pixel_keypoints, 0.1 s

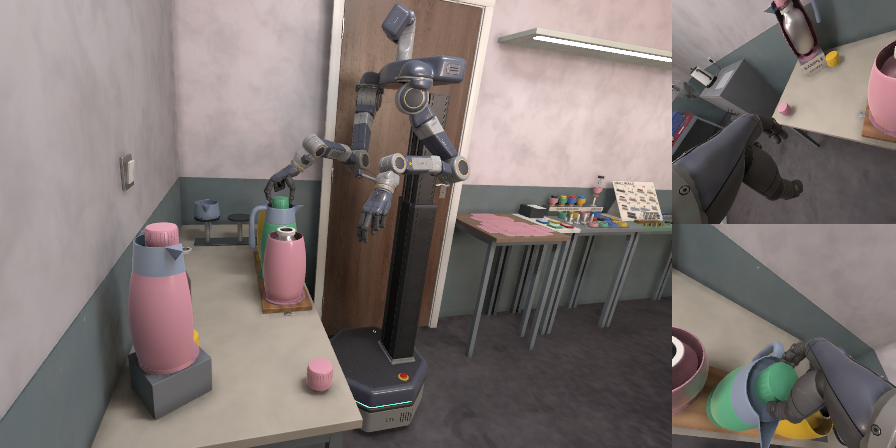R -207 -87 1336, -8 95 30, -99 -6 -8, 53, tips 15 11 124, 24 79 125, 6 78 125, -10 43 56, -22 42 51. L 101 33 1118, -7 95 29, 45 -23 86, 67, tips 15 -6 124, 24 -87 125, 7 -87 125, -10 -41 65, -22 -39 59. Base. Camera 635, 8 -95 -29

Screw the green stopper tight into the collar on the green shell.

R445417500451466497436464504t503530494i498484498m500485496r500500500l501499500 L535458500536509500526520500t500500500i500499500m500501500r500500500l500500500
